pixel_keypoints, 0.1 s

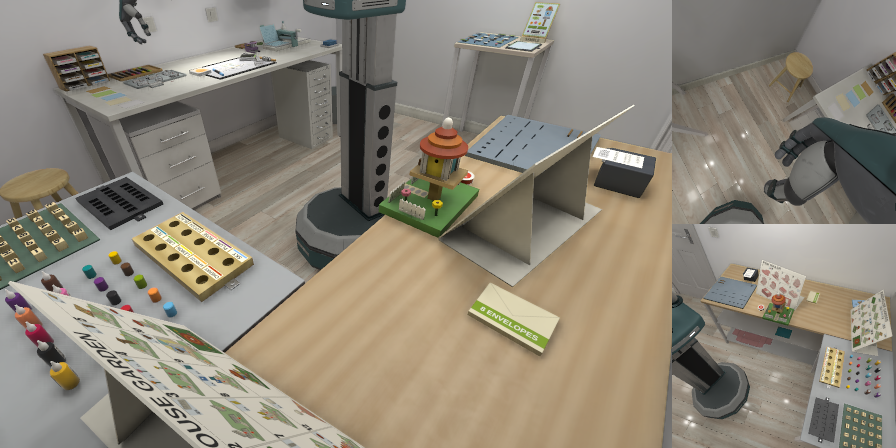R -684 -669 1263, 52 79 32, -76 27 59, 31, tips 15 24 125, 24 70 126, 6 70 125. Base. Camera 1357, -2 -79 -62

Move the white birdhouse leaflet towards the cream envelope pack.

R284169499313212497304226502t500500500i500501500m500501500 B554502557
